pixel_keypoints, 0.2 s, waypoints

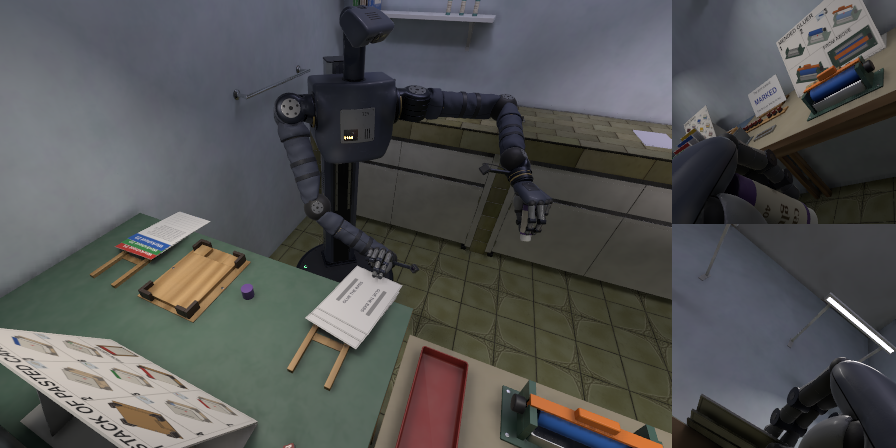R 122 151 925, -40 53 -74, 3 -80 -59, 0, tips 15 39 124, 23 51 125, 6 51 125, -10 40 64, -21 39 58. L 543 14 907, 3 98 20, -9 -20 98, 23, tips 15 -28 124, 24 -66 124, 6 -66 125, -10 -43 56, -22 -42 51. Base. Camera 1506, 1 -79 -61

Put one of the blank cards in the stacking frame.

R553532496541573499542562493t502518493i499492497m499490495r500500498l501500498 L691443500685505492691507508t501484495i499508497m500507497r500500500l500500500 B500500500
